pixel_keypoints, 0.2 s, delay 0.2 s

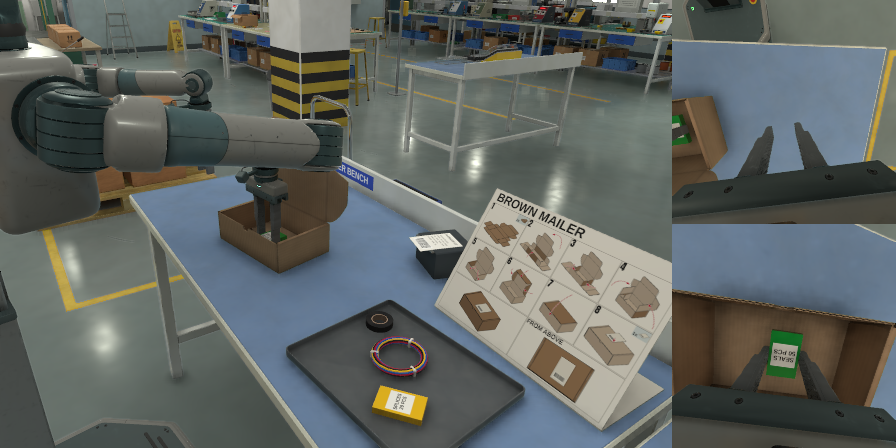R -189 29 1438, -2 90 43, -69 -32 64, 55. L -403 -174 1599, -1 90 43, -69 -32 65, 40. Base. Camera 684, 1 -90 -43

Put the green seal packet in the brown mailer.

R430462504441528501423512507 L366359500 B500500500
